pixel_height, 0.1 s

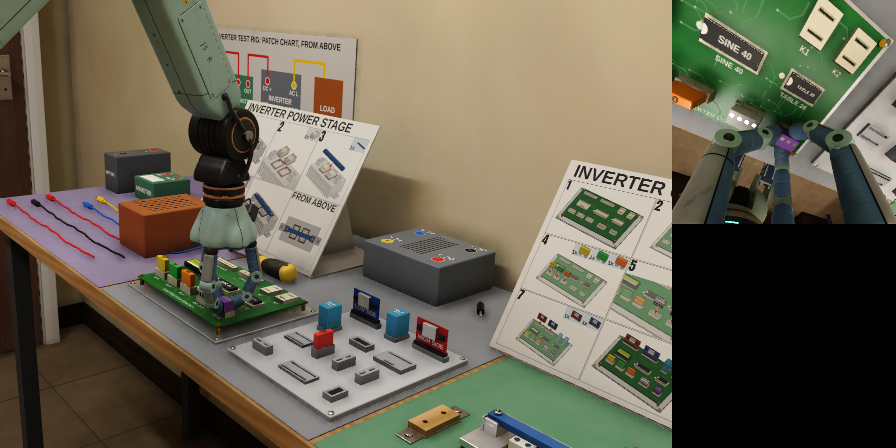R -148 412 989, 0 100 -2, 66 -2 -75, 11, tips 0 -11 143, 12 8 144, -14 5 145. Base. Camera 451, 1 28 96, 100 -5 0

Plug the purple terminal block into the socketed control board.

R223307029499500501513t500520487i473484479m529486478 B500500500
